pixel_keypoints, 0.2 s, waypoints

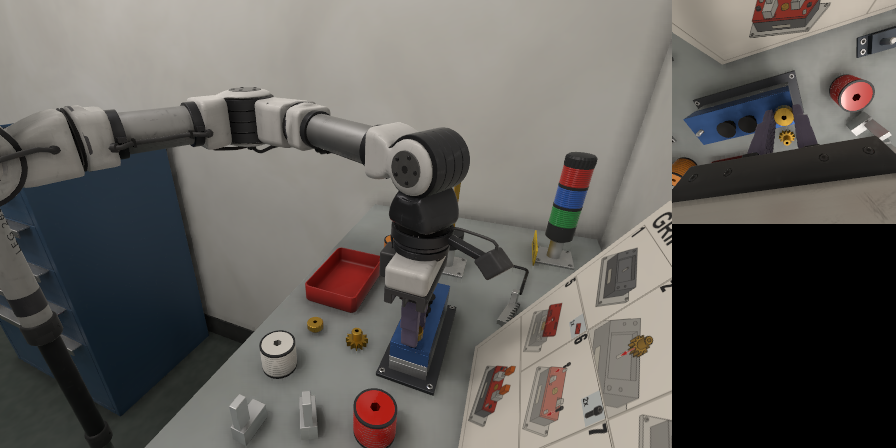R 102 137 471, 3 90 43, -47 39 -79, 25. Base. Camera 409, -2 -90 -44

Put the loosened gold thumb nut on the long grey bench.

R583534504574644486577659522 B500500500
